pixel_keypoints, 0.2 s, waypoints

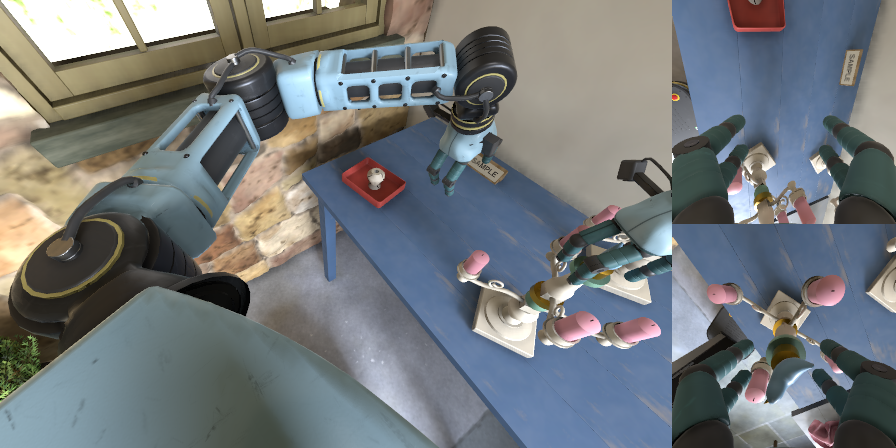R 384 60 380, 0 59 81, 100 -5 4, 68, tips 19 -39 131, 19 45 129, -19 40 130, -19 -45 129. L 247 -109 516, 30 37 88, 76 -65 2, 80, tips 18 48 131, 19 -48 131, -19 -49 131, -19 48 131. Base. Camera 1420, 0 -59 -81

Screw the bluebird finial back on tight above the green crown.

R849483501734562501788557500t500499501i500495502m500500501r500504502 L632354501642391501603442500t500500500i500500500m500500500r500500500 B500500500
